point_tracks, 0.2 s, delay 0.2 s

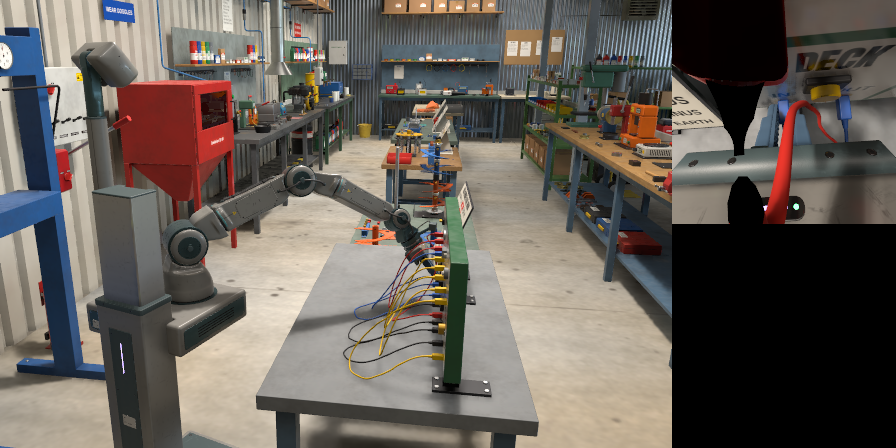R 327 166 1907, 58 80 13, -16 27 -95, 12. Base. Camera 773, 0 -96 -28
0: (413.9, 244.3, 1.891)
1: (434.3, 271.7, 1.922)
2: (434.4, 275.1, 1.892)
base: (0.000, 0.000, 0.000)

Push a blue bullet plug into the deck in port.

0: (411.8, 242.7, 1.891)
1: (432.1, 269.6, 1.927)
2: (432.2, 274.1, 1.887)
